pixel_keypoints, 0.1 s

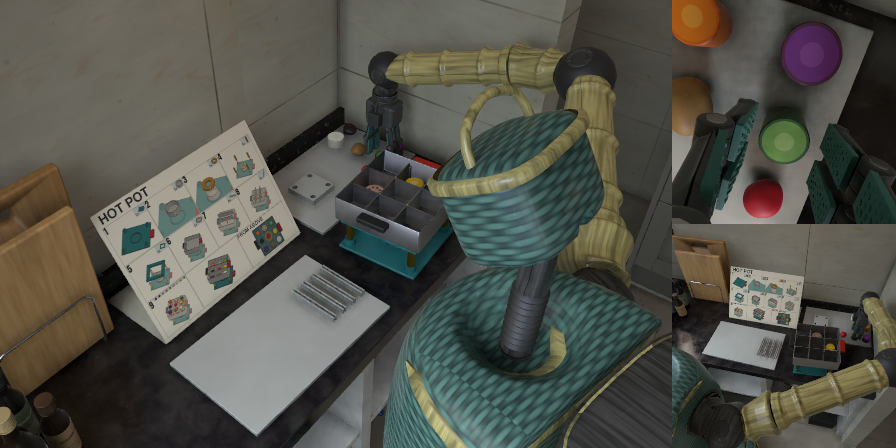R 122 -197 1804, 1 75 66, 79 40 -47, 49. Base. Camera 1121, -1 -74 -67

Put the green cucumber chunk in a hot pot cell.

R547333503534384503556398503 B500500500
